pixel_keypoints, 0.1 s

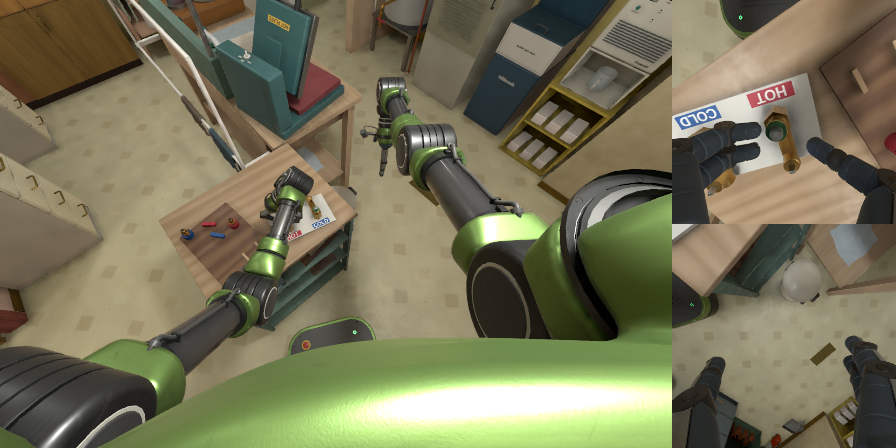R 164 -256 961, -1 35 94, -3 -94 35, 126, tips 0 -75 146, 12 74 147, -12 74 147. L -189 -12 942, -3 46 89, -100 6 -6, 43, tips 0 31 130, 12 -30 131, -12 -30 131. Base. Camera 919, 0 -44 -90

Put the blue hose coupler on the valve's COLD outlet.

R549364500 L426466485424494488444492487t500500500i500500500m500500500 B500500500
